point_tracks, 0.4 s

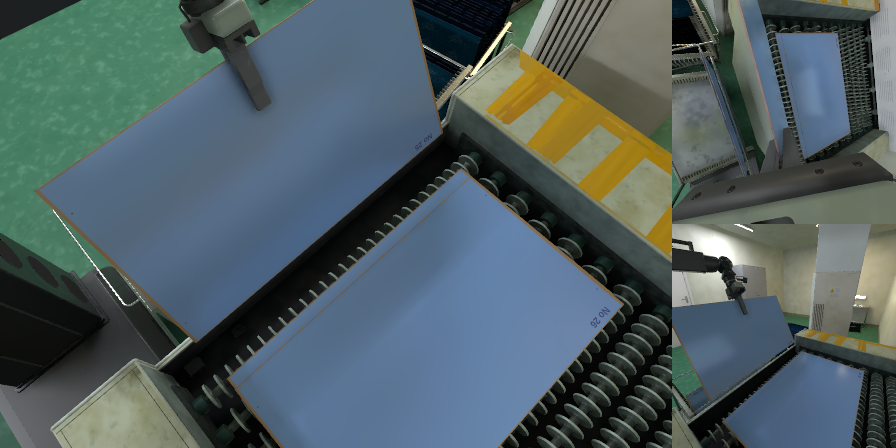R -112 -182 706, 33 66 67, 59 41 -69, 2. Camera 1737, -2 -40 -91
0: (217.2, 19.2, 0.626)
1: (254.4, 95.7, 0.714)
2: (261.5, 99.2, 0.699)

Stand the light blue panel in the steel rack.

0: (214.3, 20.9, 0.636)
1: (240.5, 87.8, 0.741)
2: (247.9, 93.5, 0.731)
